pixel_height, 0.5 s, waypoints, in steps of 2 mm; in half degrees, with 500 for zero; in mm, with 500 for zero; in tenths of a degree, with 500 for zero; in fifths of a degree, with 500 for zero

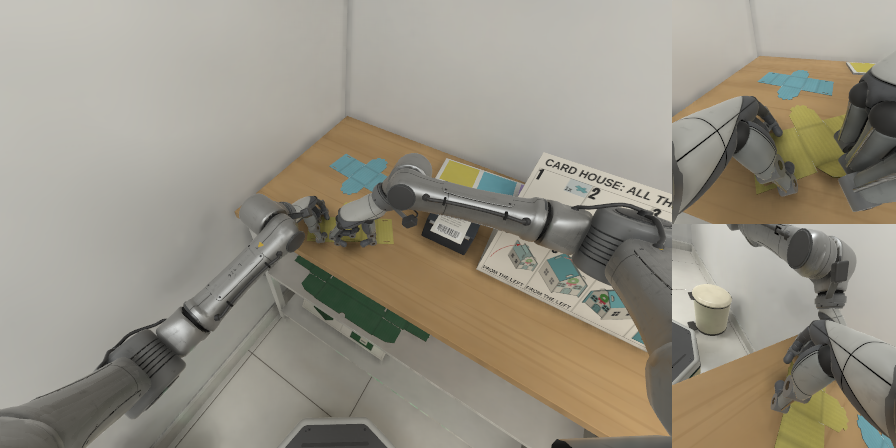R 43 622 432, 1 100 -8, -100 1 4, 18, tips 16 27 122, 18 75 124, 7 47 80, -11 44 71. L -25 661 519, 54 84 -5, -7 -1 -100, 29, tips 15 -19 122, 16 -82 123, 7 -47 80, -11 -43 71. Base. Head -1 51. Camera 1468, 0 78 63, 100 0 0

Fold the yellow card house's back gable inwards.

R352224429508500499499t500500500i500499499m500499500r500500499 L326229397499500500509t499505502i497491502m500499500r500500501 B500500500
